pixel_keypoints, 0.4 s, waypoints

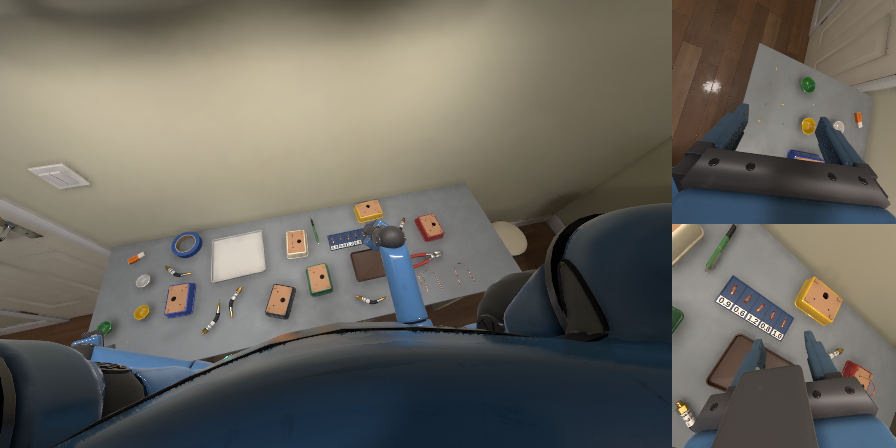R 121 32 872, -14 -4 99, 53 -84 4, 56. L -656 360 642, -57 33 75, -27 -94 21, 94. Base. Head -11 60. Camera 910, 0 -50 -87

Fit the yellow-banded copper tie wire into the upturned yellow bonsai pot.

R577516498561527500576507498 L252700500 B500500500 E500499
